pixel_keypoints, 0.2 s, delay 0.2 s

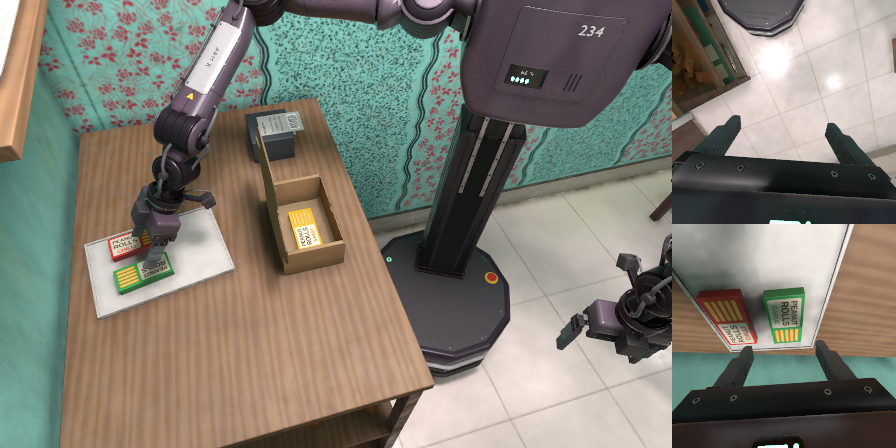R -395 48 948, -50 71 50, 48 70 -52, 80. L 452 215 795, -3 61 79, 98 17 -10, 110. Base. Camera 1684, 3 -61 -79

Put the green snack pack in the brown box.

R325473496301511496313564496 L797637500798694500721672500 B500500500
